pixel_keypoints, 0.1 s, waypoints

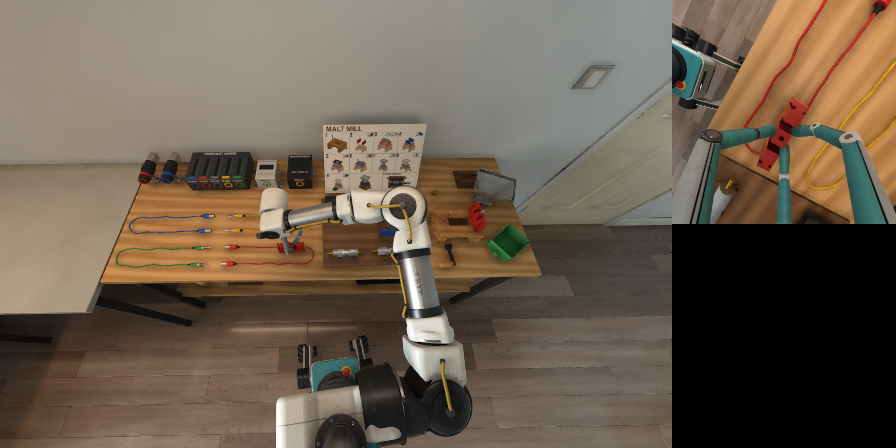R -176 79 992, 0 47 88, -7 -88 47, 21, tips 0 -18 199, 14 9 199, -14 8 199. Base. Camera 982, 0 -47 -88

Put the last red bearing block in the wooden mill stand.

R449506491454532495454523488t500511497i487491495m512493496 B500500500
